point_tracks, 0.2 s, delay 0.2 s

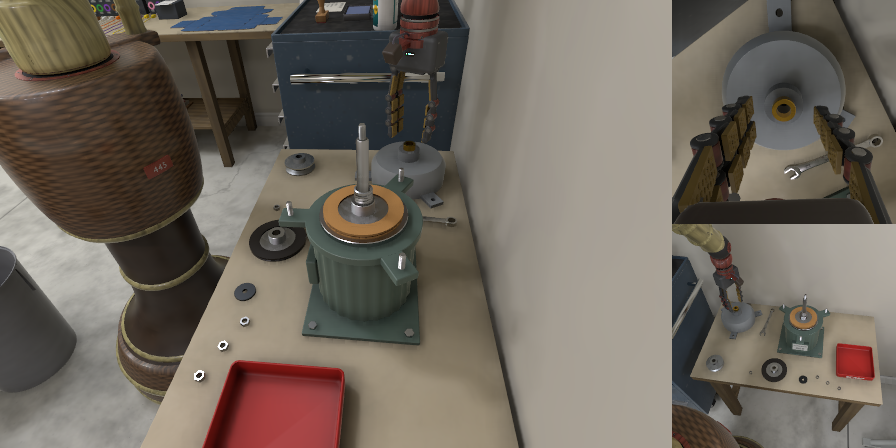R 153 -196 737, 6 75 66, 79 36 -49, 58. Camera 1191, -6 -75 -66
0: (414.9, 66.4, 0.658)
1: (393.5, 122.8, 0.756)
2: (427.5, 131.8, 0.718)

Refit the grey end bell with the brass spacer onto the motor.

0: (413.6, 76.3, 0.670)
1: (392.7, 130.6, 0.768)
2: (426.2, 139.7, 0.730)
